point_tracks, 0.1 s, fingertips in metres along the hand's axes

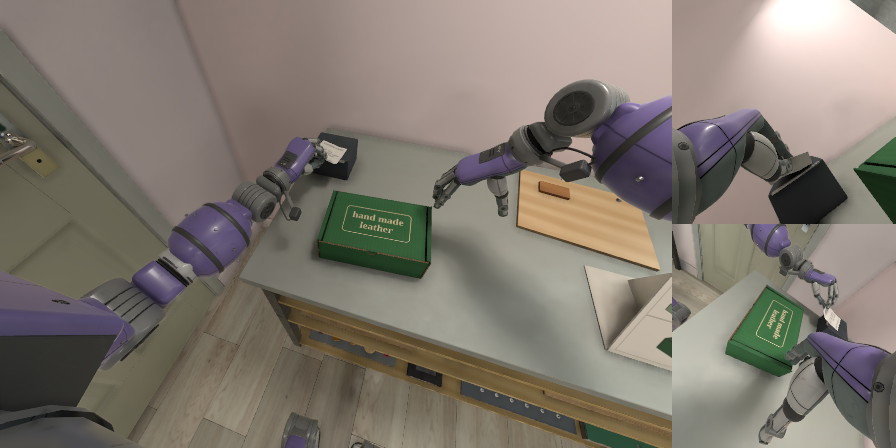R 270 -36 518, 20 63 75, -90 -19 40, 96, tips 15 -12 123, 21 106 124, 4 106 125, -13 107 121. L -38 -171 659, 45 -20 87, -31 88 36, 0, tips 15 -40 123, 20 -51 125, 4 -53 125, -13 -48 121. Base. Head 18 53. Camera 1335, 0 -60 -80
0: (481.6, 156.7, 0.428)
1: (501.1, 210.3, 0.495)
2: (437.7, 201.1, 0.542)
3 thumb: (0.015, -0.012, 0.123)
4 index: (0.021, 0.106, 0.124)
5 middle: (0.004, 0.106, 0.125)
6 ring: (-0.013, 0.107, 0.121)
10: (292.8, 155.4, 0.555)
11: (319.2, 160.4, 0.663)
12: (321.5, 152.8, 0.656)
13 thumb: (0.015, -0.040, 0.123)
14 index: (0.020, -0.051, 0.125)
15 middle: (0.004, -0.053, 0.125)
16 ring: (-0.013, -0.048, 0.121)
base: (0.000, 0.000, 0.000)
head: (0.309, 0.928)

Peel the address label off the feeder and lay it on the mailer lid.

0: (481.6, 156.7, 0.429)
1: (501.2, 210.3, 0.496)
2: (437.8, 201.1, 0.542)
3 thumb: (0.015, -0.013, 0.123)
5 middle: (0.004, 0.107, 0.125)
10: (288.8, 148.7, 0.526)
11: (317.1, 154.9, 0.634)
12: (319.4, 147.0, 0.627)
13 thumb: (0.016, -0.048, 0.121)
14 index: (0.020, -0.045, 0.122)
15 middle: (0.004, -0.050, 0.124)
16 ring: (-0.012, -0.047, 0.121)
